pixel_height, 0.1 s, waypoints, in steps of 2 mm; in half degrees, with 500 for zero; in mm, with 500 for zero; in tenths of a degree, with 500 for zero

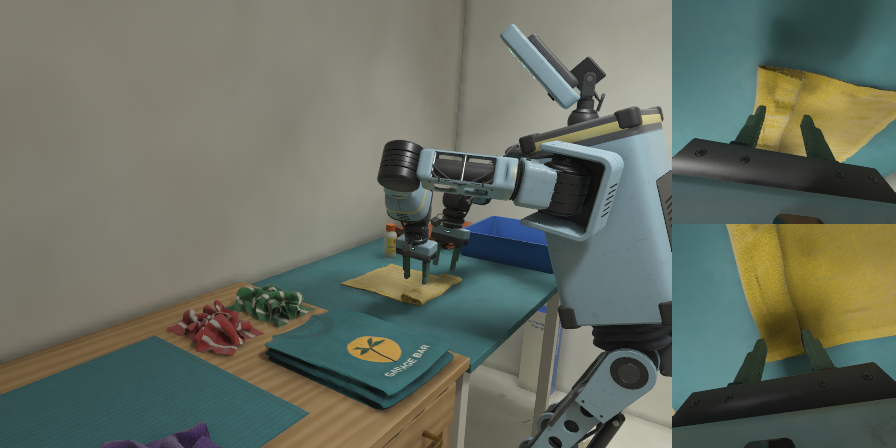R 354 511 1582, -16 98 -11, -78 -6 63, 50. L 245 511 1451, 7 98 19, -79 -6 61, 49. Base. Camera 1381, 0 24 97, 100 -2 0

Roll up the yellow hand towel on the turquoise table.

R446265433510500511500 L418278433509499512500 B500500500
